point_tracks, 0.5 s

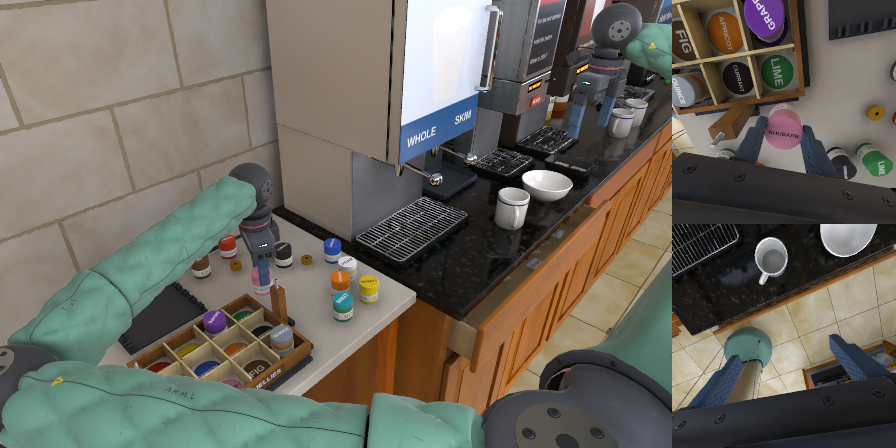R 566 -219 1056, 2 85 53, 82 -32 48, 110. L -159 103 1000, 2 84 54, -40 -49 78, 43. Base. Camera 717, -2 -85 -53
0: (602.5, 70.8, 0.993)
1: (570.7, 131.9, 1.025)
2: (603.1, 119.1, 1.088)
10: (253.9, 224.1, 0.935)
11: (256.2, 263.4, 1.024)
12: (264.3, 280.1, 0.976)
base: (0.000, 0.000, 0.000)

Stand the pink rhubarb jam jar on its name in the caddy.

0: (602.6, 71.0, 0.993)
1: (570.8, 132.0, 1.026)
2: (603.2, 119.2, 1.088)
10: (217.1, 257.8, 0.801)
11: (220.0, 302.7, 0.883)
12: (234.6, 318.6, 0.847)
